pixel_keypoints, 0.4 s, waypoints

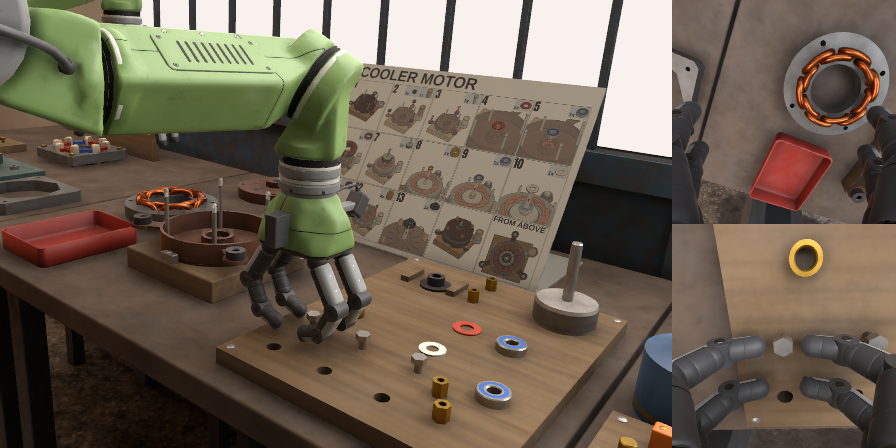R -36 109 656, -6 95 30, 78 23 -58, 24, tips 18 -20 131, 18 20 131, -18 20 131, -18 -20 131. L -338 -150 1019, -6 95 30, 96 14 -25, 126, tips 18 74 147, 18 -74 147, -18 -74 147, -18 74 147. Base. Camera 307, 6 -95 -30

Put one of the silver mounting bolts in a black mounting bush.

R471492500453648496478665504t500507500i500495500m500495500r500505500 L288246500 B500500500
